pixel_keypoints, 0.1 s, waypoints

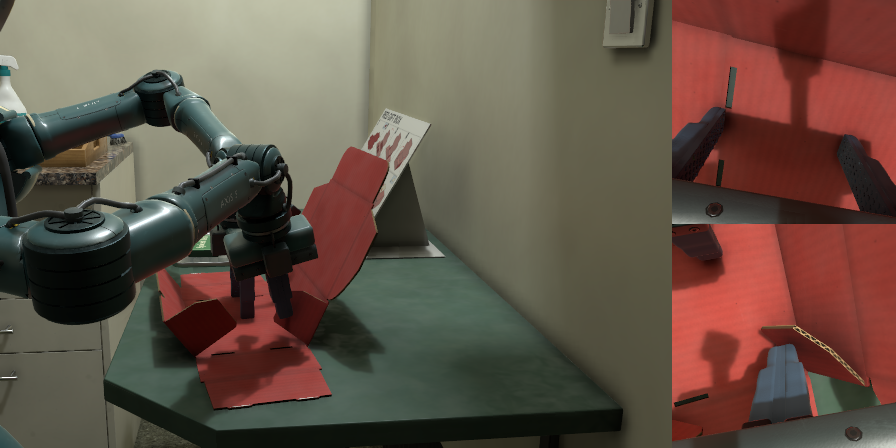R -72 114 972, 14 87 47, 94 -27 22, 0. L -147 118 1109, -1 97 23, 28 22 -93, 91. Base. Camera 1185, 1 -97 -23

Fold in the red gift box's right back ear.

R442524530450636529467628529 L402508502411638501400602505 B500500500
